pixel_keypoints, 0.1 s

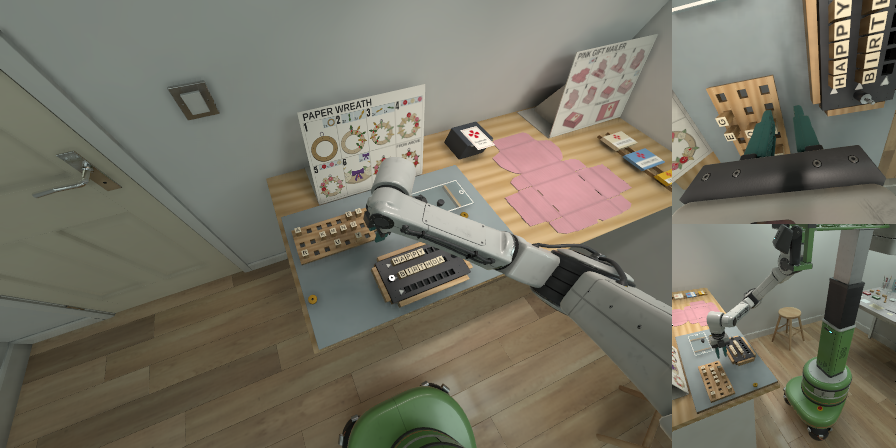R 118 24 642, 1 49 87, 34 82 -46, 28. Base. Head -20 61. Camera 670, 0 -49 -87

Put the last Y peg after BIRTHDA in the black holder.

R530476536522499530529519531 B500500500 E501500
